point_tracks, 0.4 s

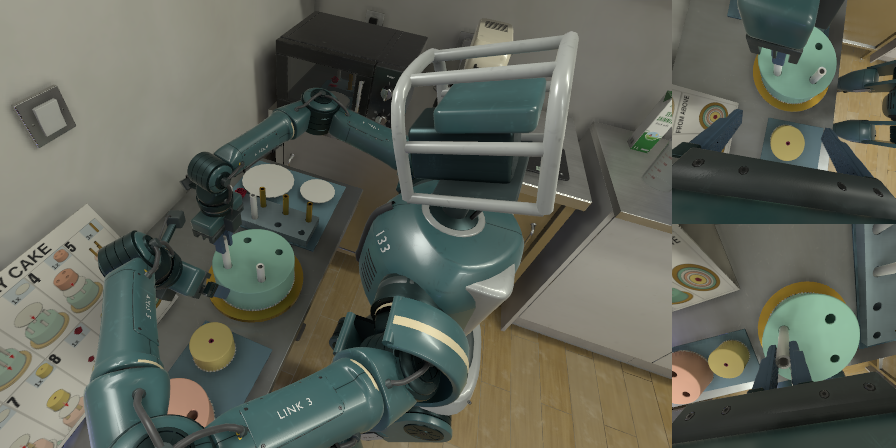R -252 45 811, -11 67 74, 38 -66 65, 16. L -269 110 698, 8 30 95, 92 35 -19, 110. Base. Camera 1642, 10 -68 -73
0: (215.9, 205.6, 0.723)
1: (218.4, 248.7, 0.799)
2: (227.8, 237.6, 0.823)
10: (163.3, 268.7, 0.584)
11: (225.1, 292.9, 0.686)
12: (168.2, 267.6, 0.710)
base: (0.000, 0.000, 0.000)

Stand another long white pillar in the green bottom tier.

0: (216.6, 208.7, 0.729)
1: (221.0, 248.7, 0.811)
2: (226.2, 242.5, 0.824)
